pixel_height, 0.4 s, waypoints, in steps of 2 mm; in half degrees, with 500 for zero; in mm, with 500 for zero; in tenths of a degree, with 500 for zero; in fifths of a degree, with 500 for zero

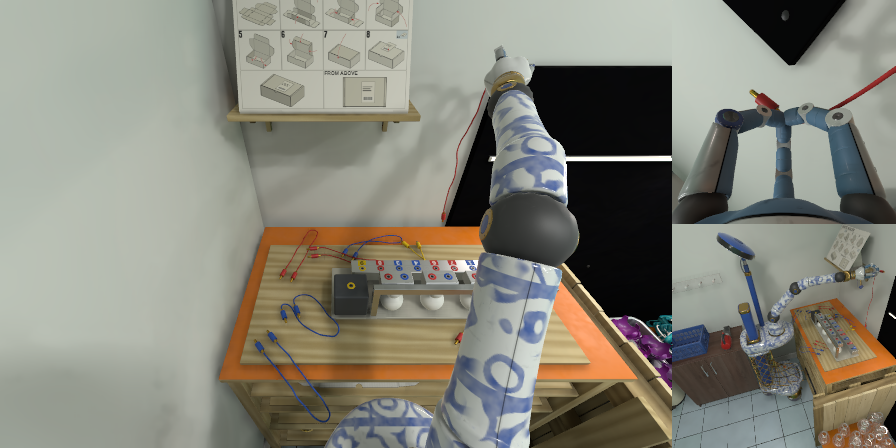R 428 130 775, 37 -11 92, -92 12 38, 0, tips 0 -5 134, 7 3 135, -7 3 135. Base. Head 0 40. Camera 1602, 0 64 76, 100 0 0

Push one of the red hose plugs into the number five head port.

R505064736500500500501t500509493i486493489m514493489 B500500500 E500502
